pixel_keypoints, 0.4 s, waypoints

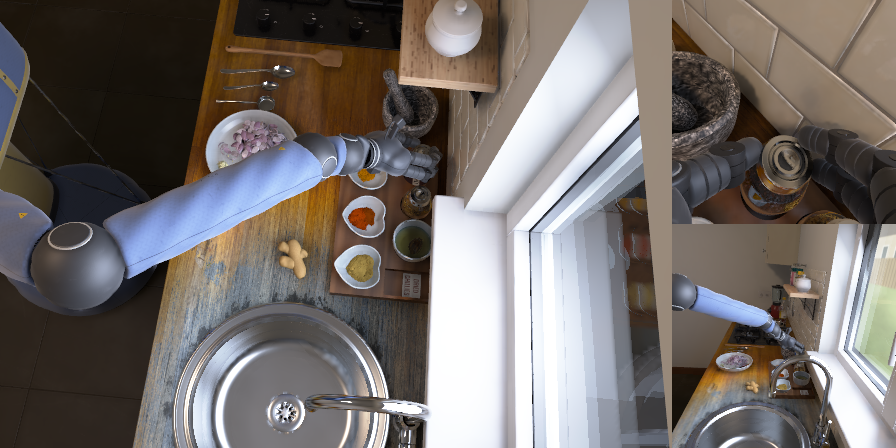R 189 -161 1340, 67 -11 74, 61 66 -45, 34, tips 0 -30 176, 15 21 176, -15 33 178. Base. Camera 2214, 2 -35 -94

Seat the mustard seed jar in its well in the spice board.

R552391500578381497590398502t500510497i500500500m500487497 B499500500
